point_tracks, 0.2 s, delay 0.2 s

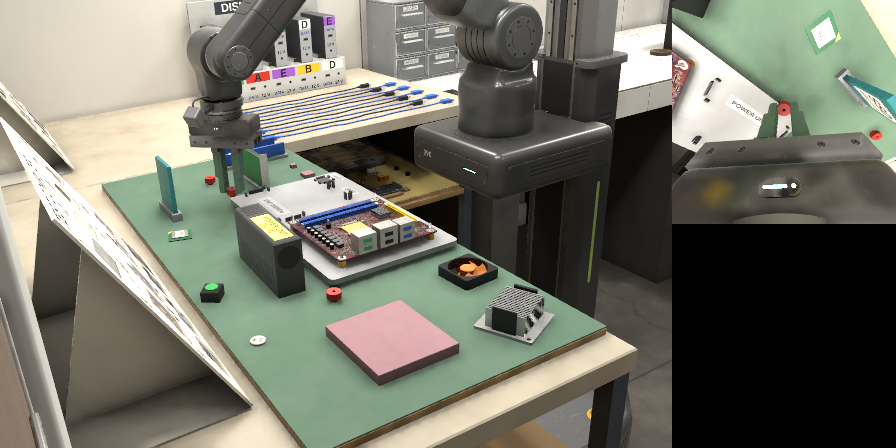R -178 -66 1186, 5 91 41, -96 -6 26, 17. Base. Camera 483, -6 -91 -41
0: (222.4, 115.7, 1.137)
1: (241.0, 184.7, 1.181)
2: (220.7, 183.7, 1.190)
base: (0.000, 0.000, 0.000)

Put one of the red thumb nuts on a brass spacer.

0: (247.0, 113.8, 1.091)
1: (261.3, 184.2, 1.142)
2: (249.0, 186.1, 1.138)
